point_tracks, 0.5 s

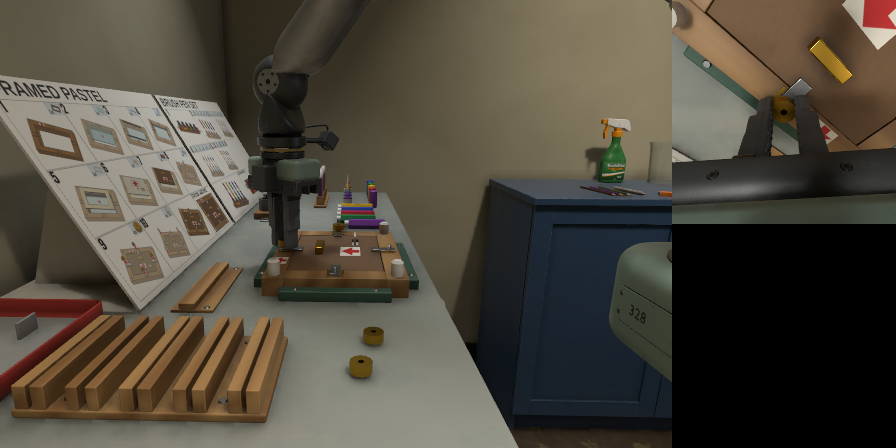R -77 22 655, 0 97 23, 73 16 -67, 18. Base. Camera 219, 0 -97 -23
0: (281.7, 157.5, 0.627)
1: (275.6, 235.3, 0.668)
2: (292.1, 240.0, 0.642)
base: (0.000, 0.000, 0.000)

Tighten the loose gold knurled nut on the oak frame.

0: (282.1, 157.5, 0.627)
1: (287.2, 236.0, 0.664)
2: (281.1, 239.4, 0.645)
